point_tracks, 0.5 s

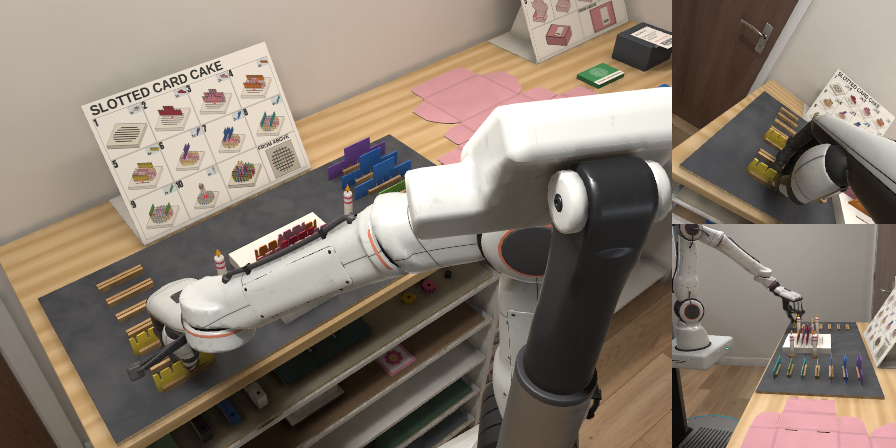R -246 214 1069, -2 69 73, -57 -61 55, 0, tips 22 54 177, 33 76 178, 9 76 178, -14 57 94, -30 56 84. Base. Camera 914, -4 -75 -66
0: (172.3, 311.1, 0.981)
1: (186.6, 359.1, 1.063)
2: (181.0, 350.0, 1.074)
3: (0.022, 0.054, 0.177)
4: (0.033, 0.076, 0.178)
5: (0.009, 0.076, 0.178)
6: (-0.014, 0.057, 0.094)
7: (-0.030, 0.056, 0.084)
base: (0.000, 0.000, 0.000)

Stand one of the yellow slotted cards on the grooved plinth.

0: (171.3, 299.0, 0.967)
1: (185.8, 348.6, 1.048)
2: (180.3, 339.7, 1.059)
3: (0.024, 0.084, 0.164)
4: (0.030, 0.063, 0.172)
5: (0.007, 0.061, 0.170)
6: (-0.014, 0.057, 0.088)
7: (-0.029, 0.056, 0.079)
